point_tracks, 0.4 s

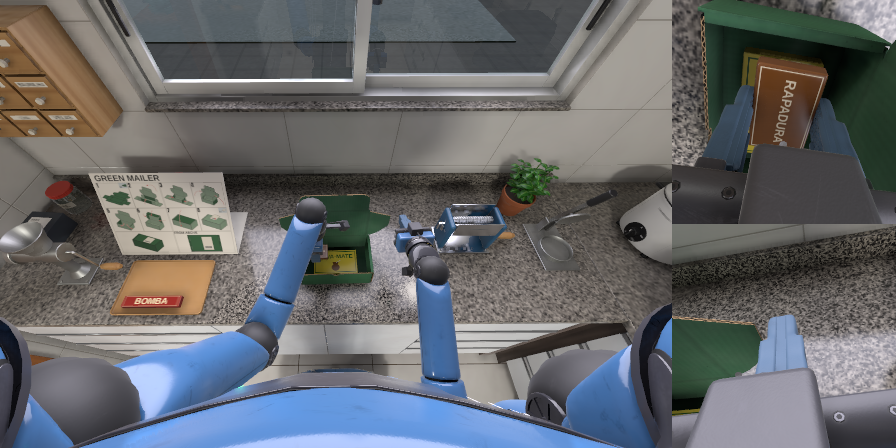R 204 -10 791, -8 -55 83, 100 -6 6, 0. L -64 87 833, -1 51 86, -3 -86 51, 47. Base. Head -1 56. Camera 850, 0 -57 -82
0: (415.3, 243.9, 0.692)
1: (398.8, 219.8, 0.791)
2: (405.2, 219.4, 0.792)
10: (312.8, 232.1, 0.730)
11: (315.2, 240.8, 0.850)
12: (314.9, 259.9, 0.816)
base: (0.000, 0.000, 0.000)
head: (-0.014, 0.969)

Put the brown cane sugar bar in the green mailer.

0: (415.4, 243.9, 0.692)
1: (398.8, 219.8, 0.791)
2: (405.2, 219.4, 0.792)
10: (334.6, 230.9, 0.733)
11: (334.2, 240.5, 0.852)
12: (334.7, 257.9, 0.821)
